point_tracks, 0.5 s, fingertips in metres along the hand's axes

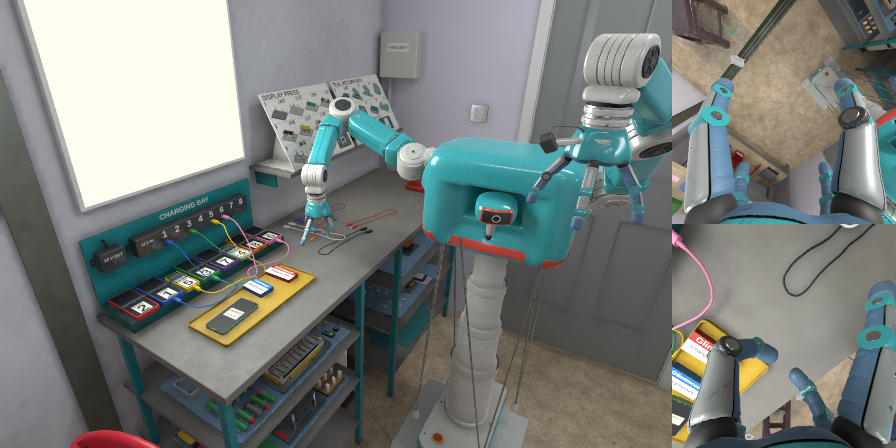R -57 32 1400, 5 88 48, 83 23 -51, 21, tips 0 -17 111, 96 0 108, 0 17 111, -94 0 111. L 389 -29 646, 1 91 42, -84 -22 50, 126, tips 0 73 123, 73 0 123, 0 -73 123, -73 0 123. Base. Camera 741, -2 -91 -42
0: (315.8, 200.9, 1.343)
1: (313.6, 231.0, 1.411)
2: (323.4, 233.9, 1.390)
3 thumb: (0.000, -0.017, 0.111)
4 index: (0.096, 0.000, 0.108)
5 middle: (0.000, 0.017, 0.111)
6 ring: (-0.094, 0.000, 0.111)
10: (601.7, 128.7, 0.595)
11: (531.6, 196.1, 0.682)
12: (637.2, 214.9, 0.609)
13 thumb: (0.000, 0.073, 0.123)
14 index: (0.073, 0.000, 0.123)
15 middle: (0.000, -0.073, 0.123)
16 ring: (-0.073, 0.000, 0.123)
base: (0.000, 0.000, 0.000)

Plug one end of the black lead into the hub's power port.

0: (328.1, 204.2, 1.360)
1: (325.3, 234.4, 1.425)
2: (333.0, 238.4, 1.396)
3 thumb: (0.000, -0.018, 0.111)
6 ring: (-0.097, 0.000, 0.108)
10: (601.7, 128.9, 0.595)
11: (531.5, 196.2, 0.682)
12: (637.1, 215.1, 0.609)
base: (0.000, 0.000, 0.001)
